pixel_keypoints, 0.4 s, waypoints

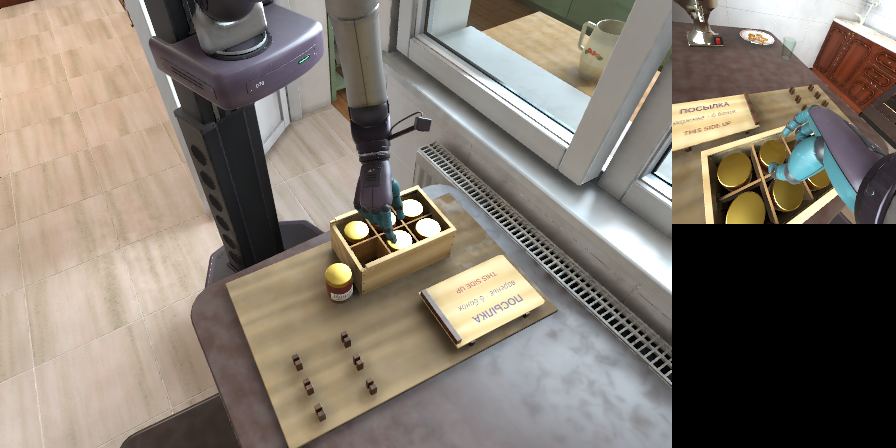R 120 4 894, 39 69 61, -31 72 -62, 33, tips 15 14 124, 15 79 126, 6 45 64, -10 42 57, -22 41 51. Base. Camera 817, -4 -65 -76

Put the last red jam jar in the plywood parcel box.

R531443464541501478544525476t500501500i500500500m500499510r500499508l501498508
